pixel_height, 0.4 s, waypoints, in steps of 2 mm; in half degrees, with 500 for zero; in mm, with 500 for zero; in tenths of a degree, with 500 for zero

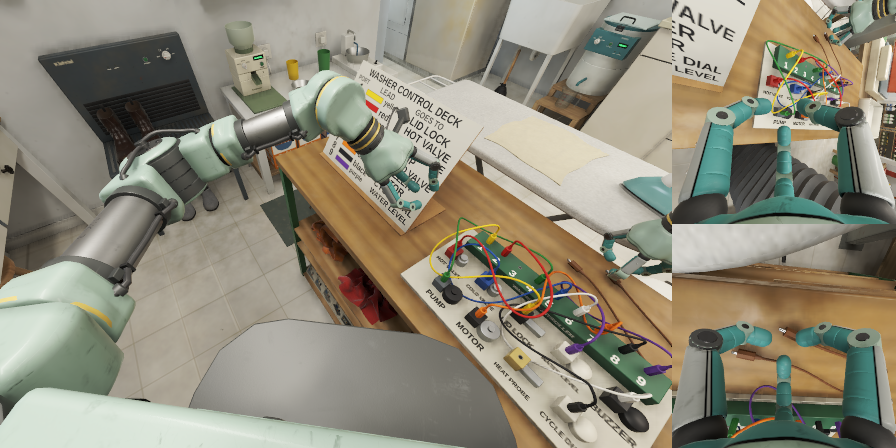R 644 554 313, 0 100 0, 15 0 -99, 30, tips 0 -23 132, 20 11 132, -20 12 132. L 164 374 381, 71 70 -8, 70 -71 -8, 34, tips 0 25 147, 22 -12 146, -22 -12 146. Base. Camera 1404, 0 78 63, 100 0 0

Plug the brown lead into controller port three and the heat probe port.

R606273410500500500490t500506500i495497501m505497500 L415191515500500500499i500500500m500500500 B500500500
